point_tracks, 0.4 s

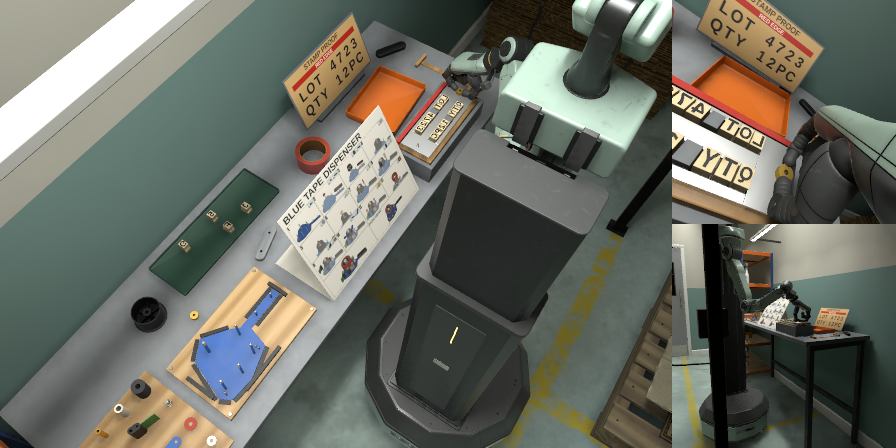R 368 -390 1778, 2 50 87, -72 -60 36, 5, tips 22 39 128, 24 73 129, 8 52 81, -13 49 73. Base. Camera 2296, -2 -50 -87
0: (465.8, 62.0, 1.674)
1: (462.3, 93.8, 1.773)
2: (455.6, 89.4, 1.782)
3: (0.022, 0.039, 0.128)
4: (0.024, 0.073, 0.129)
5: (0.008, 0.052, 0.081)
6: (-0.013, 0.049, 0.073)
base: (0.000, 0.000, 0.000)

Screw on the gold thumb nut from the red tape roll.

0: (465.6, 62.7, 1.673)
1: (461.0, 95.1, 1.772)
2: (456.4, 89.3, 1.783)
3: (0.023, 0.038, 0.128)
4: (0.023, 0.073, 0.130)
5: (0.008, 0.052, 0.083)
6: (-0.013, 0.049, 0.074)
